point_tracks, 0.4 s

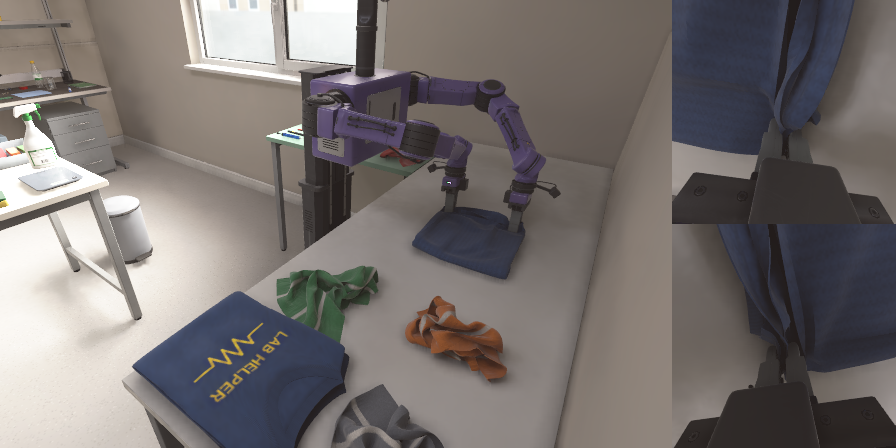R 399 -51 1309, -1 93 38, -57 31 -76, 11. L 573 10 1204, -3 92 38, 57 -30 76, 10. Base. Camera 1416, 0 -86 -50
0: (453.4, 174.8, 1.263)
1: (450.5, 207.1, 1.320)
2: (447.5, 209.5, 1.297)
10: (521.2, 190.5, 1.158)
11: (514.0, 224.8, 1.215)
12: (512.0, 227.7, 1.192)
base: (0.000, 0.000, 0.000)

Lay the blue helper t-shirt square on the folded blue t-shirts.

0: (453.7, 173.0, 1.251)
1: (450.5, 205.4, 1.308)
2: (447.9, 207.5, 1.290)
10: (522.7, 188.6, 1.146)
11: (515.2, 222.8, 1.206)
12: (513.4, 225.5, 1.187)
